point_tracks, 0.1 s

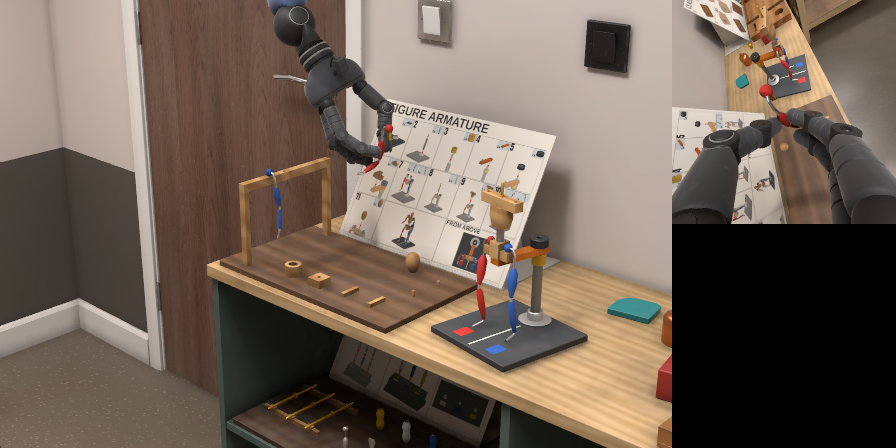R 71 -137 1909, 55 83 -9, -82 52 -24, 10, tips 0 -14 176, 15 12 178, -15 24 179. Base. Camera 825, -1 -94 -35
0: (337.8, 89.4, 1.920)
1: (382.1, 141.0, 1.912)
2: (368.5, 149.4, 1.905)
3: (0.000, -0.014, 0.176)
4: (0.015, 0.012, 0.178)
5: (-0.015, 0.024, 0.179)
base: (0.000, 0.000, 0.000)

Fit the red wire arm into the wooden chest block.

0: (362.2, 94.7, 1.885)
1: (404.2, 149.4, 1.875)
2: (394.7, 155.0, 1.871)
3: (0.000, -0.010, 0.175)
4: (0.015, 0.005, 0.175)
5: (-0.015, 0.024, 0.180)
